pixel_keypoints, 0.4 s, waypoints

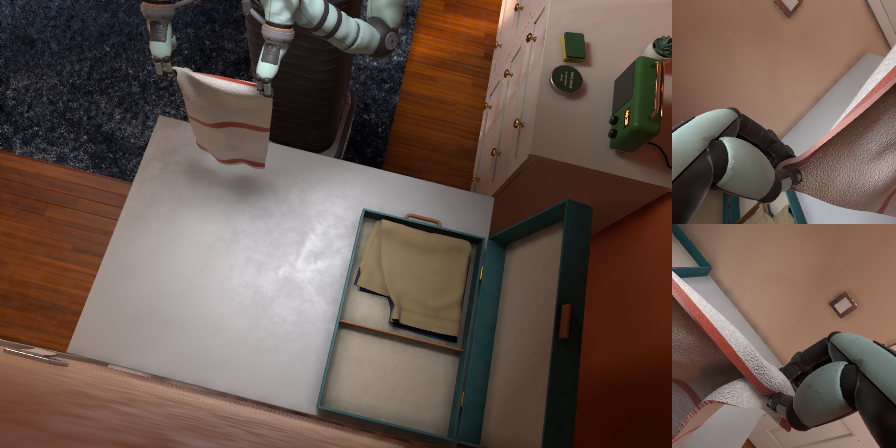R -359 -335 1180, -7 39 92, -9 91 -40, 0, tips 12 37 101, 18 48 105, 3 46 104. L -150 -294 1180, -8 39 92, 20 -89 40, 0, tips 13 -38 103, 18 -47 106, 3 -43 104. Base. Camera 1495, 7 -31 -95

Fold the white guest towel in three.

R326211509338263509338274510t504522488i499480490m501492496 L432243510434293509432304509t503476486i498521489m501506497 B500500500
